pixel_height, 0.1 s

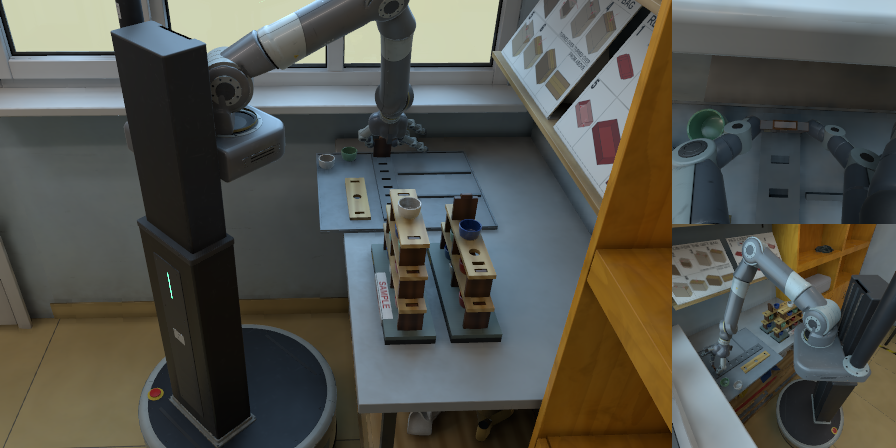R 157 944 1772, -3 81 58, 100 0 5, 51, tips 0 -39 176, 30 124 157, 0 36 178, -30 125 157. Base. Camera 1015, 1 58 82, 100 -1 0

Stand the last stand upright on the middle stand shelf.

R382142072500500500483t500511498i500495505m500483496r500493506 B500500500
